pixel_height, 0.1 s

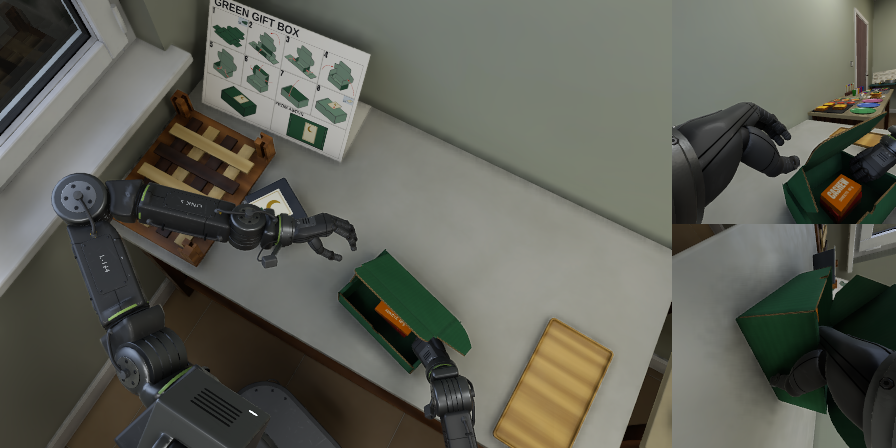R 221 1295 235, 43 82 37, -70 4 72, 4, tips 13 27 105, 18 43 106, 4 44 104, -10 43 103, -23 42 92. L 18 1072 380, 64 69 -34, -75 46 -48, 24, tips 13 -21 104, 17 -57 105, 3 -58 105, -11 -58 102, -23 -60 92. Base. Camera 1316, 0 93 38, 100 0 0

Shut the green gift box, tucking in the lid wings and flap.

R433344019501500500496t505533483i498483492m500496498r501493497l501498499 L356263264488497517499t500500500i500500500m500500500r500500500l500501500 B500500500
